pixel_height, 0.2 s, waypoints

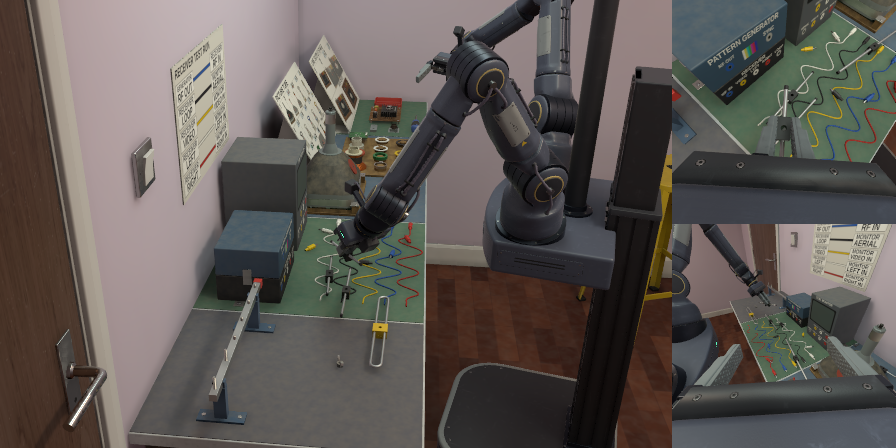R 291 600 2094, -53 28 -80, -84 -7 54, 110. L 28 817 1516, -35 76 55, 85 0 53, 17. Base. Camera 958, 0 45 89, 100 -1 0

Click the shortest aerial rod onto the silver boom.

R437082358 L328247160500480500484 B500500500
